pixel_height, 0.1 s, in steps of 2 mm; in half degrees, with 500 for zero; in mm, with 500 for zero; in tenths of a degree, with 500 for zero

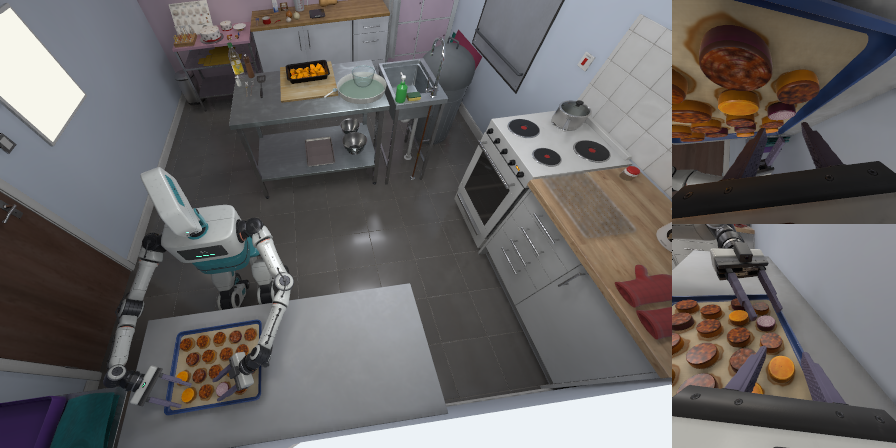R -692 1284 41, 81 54 -22, -26 0 -97, 64. L -548 1284 62, -75 52 -41, 48 0 -88, 64. Base. Camera 2138, -4 83 55, 100 5 0

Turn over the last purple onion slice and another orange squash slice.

R182394427500500500500 L218388427500500500500 B500500500
